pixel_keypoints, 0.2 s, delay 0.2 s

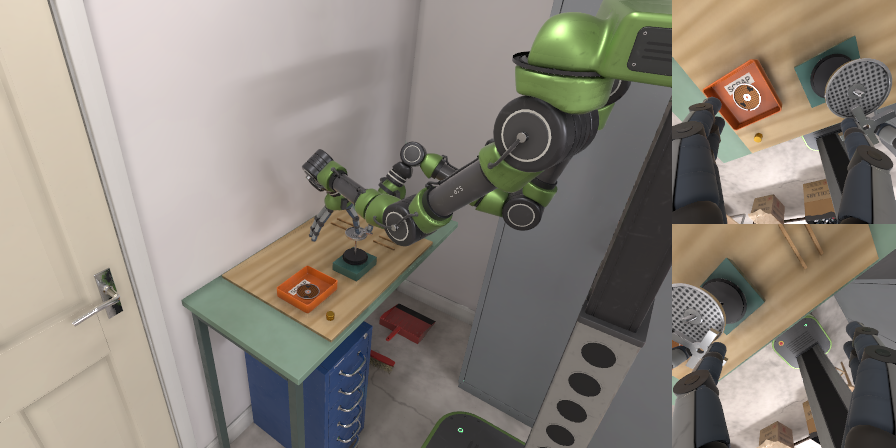R 177 -4 1426, 5 83 55, 94 -23 25, 126, tips 0 -75 145, 12 74 147, -12 74 146. L 0 25 1371, -9 86 50, 94 -10 34, 126, tips 0 74 146, 12 -75 146, -12 -74 147. Base. Camera 1795, 2 -85 -53

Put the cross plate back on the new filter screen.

R549447500528502503570490497t500488494i500500500m500500500 L498455510517504507472509515t500514493i500500500m500500500 B500500500
